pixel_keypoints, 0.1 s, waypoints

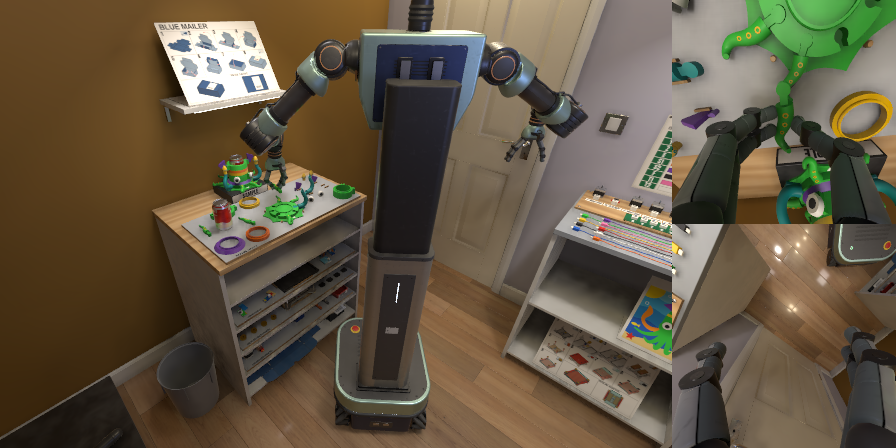R 828 -288 1480, -1 84 54, -100 -3 3, 126, tips 0 -75 146, 12 74 147, -12 74 147. L -273 -174 1540, -7 80 60, -82 30 -49, 13, tips 0 15 145, 12 -14 147, -12 -15 147. Base. Camera 1625, 1 -84 -54

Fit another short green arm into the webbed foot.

R695360501 L436410485435446488439444485t500482492i500516494m500514494 B500500500
